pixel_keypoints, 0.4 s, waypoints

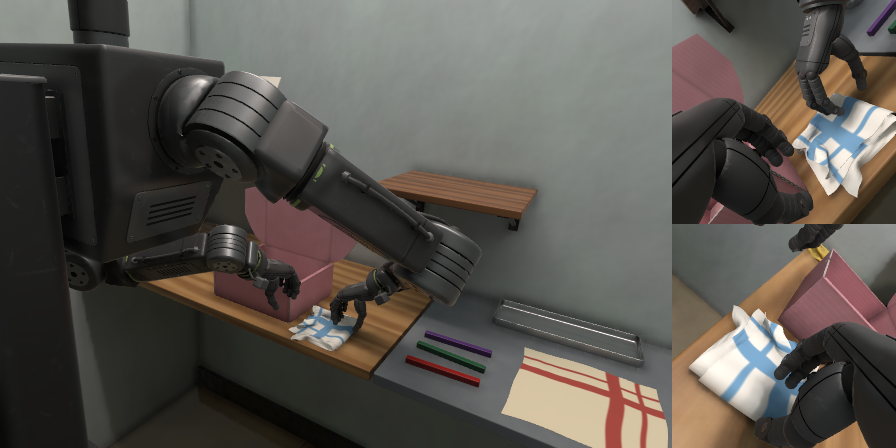R 23 224 963, -16 93 34, -86 -30 42, 35, tips 12 16 105, 18 63 106, 4 64 105, -11 63 103, -24 65 92. L -110 161 912, 7 86 50, -67 41 -62, 33, tips 13 -17 104, 18 -62 105, 3 -62 105, -11 -62 102, -23 -64 92. Base. Camera 528, 7 -95 -29

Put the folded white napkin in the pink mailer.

R517591507518667508500655505t500500500i500499500m500500500r500500500l500500500 L440542500439620502456603498t500501500i500500500m500500500r500499500l499500500 B500499500
